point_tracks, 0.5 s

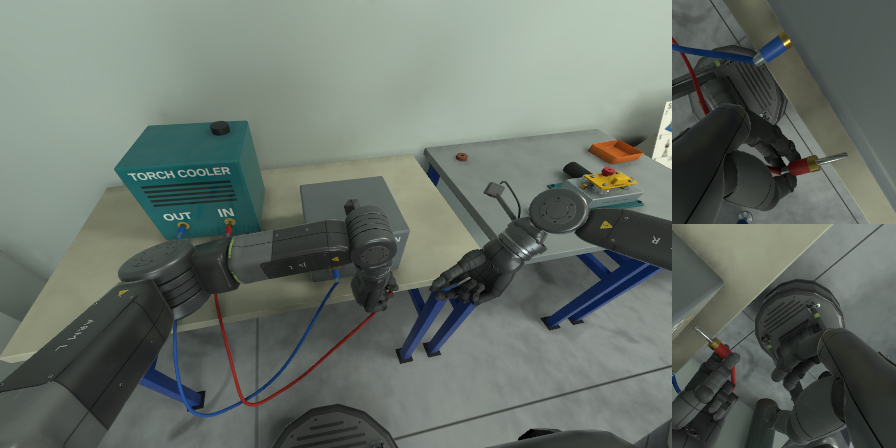R 196 119 494, -90 44 -1, 28 59 76, 24, tips 15 27 124, 24 66 126, 6 66 125, -10 40 66, -21 39 60. L 116 138 563, 71 33 63, 65 -64 -41, 3, tips 12 -38 124, 26 -57 126, 5 -56 125, -10 -43 56, -22 -41 51. Base. Head -9 46. Camera 561, 0 -68 -73
0: (494.9, 257.8, 0.495)
1: (438.6, 280.9, 0.477)
2: (438.2, 290.4, 0.510)
3: (0.015, 0.027, 0.124)
4: (0.024, 0.066, 0.126)
5: (0.006, 0.066, 0.125)
6: (-0.010, 0.040, 0.066)
7: (-0.021, 0.039, 0.060)
10: (351.6, 276.0, 0.487)
11: (392.8, 284.3, 0.558)
12: (385.0, 290.0, 0.567)
13: (0.012, -0.038, 0.124)
14: (0.026, -0.057, 0.126)
15: (0.005, -0.056, 0.125)
16: (-0.010, -0.043, 0.056)
17: (-0.022, -0.041, 0.051)
base: (0.000, 0.000, 0.000)
head: (-0.151, 0.798)

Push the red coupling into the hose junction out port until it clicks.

0: (494.9, 257.8, 0.495)
1: (438.6, 280.9, 0.477)
2: (438.2, 290.3, 0.510)
3: (0.015, 0.028, 0.124)
5: (0.006, 0.065, 0.125)
6: (-0.010, 0.040, 0.065)
10: (352.5, 272.3, 0.490)
11: (390.8, 280.1, 0.566)
12: (384.2, 285.6, 0.573)
13: (0.017, -0.059, 0.115)
14: (0.022, -0.045, 0.122)
15: (0.006, -0.045, 0.120)
17: (-0.021, -0.041, 0.051)
